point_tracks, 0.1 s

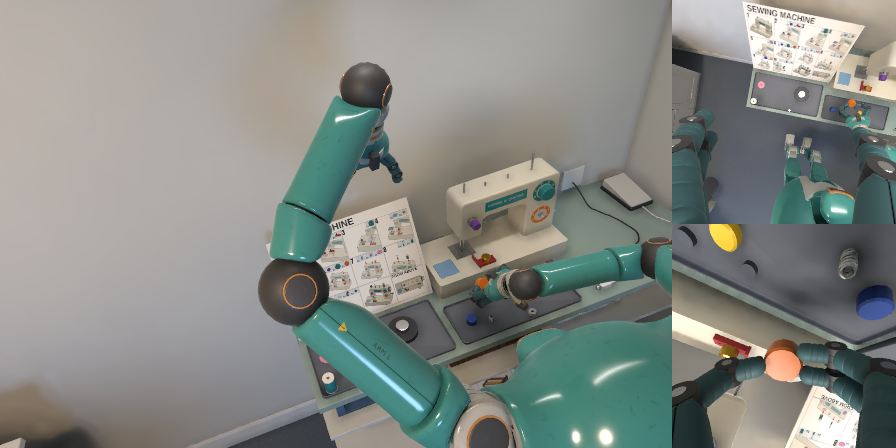R 406 168 1312, -10 13 99, -67 72 -16, 27, tips 0 -25 130, 12 19 130, -12 21 131. L 47 -60 872, 2 57 82, 89 -38 24, 126, tips 0 75 145, 12 -74 147, -12 -74 147. Base. Camera 1136, -17 -74 -65
0: (502.0, 284.0, 1.194)
1: (488.1, 277.8, 1.316)
2: (477.4, 290.6, 1.309)
3: (0.000, -0.025, 0.130)
4: (0.012, 0.019, 0.130)
5: (-0.012, 0.021, 0.131)
10: (362.7, 144.1, 0.773)
11: (395.3, 175.8, 0.890)
12: (325.0, 205.2, 0.854)
13: (0.000, 0.075, 0.145)
14: (0.012, -0.074, 0.147)
15: (-0.012, -0.074, 0.147)
base: (0.000, 0.000, 0.000)

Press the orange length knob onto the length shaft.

0: (521.3, 276.3, 1.206)
1: (502.3, 265.8, 1.326)
2: (493.8, 273.6, 1.323)
3: (0.000, -0.016, 0.126)
4: (0.012, 0.012, 0.127)
5: (-0.012, 0.014, 0.128)
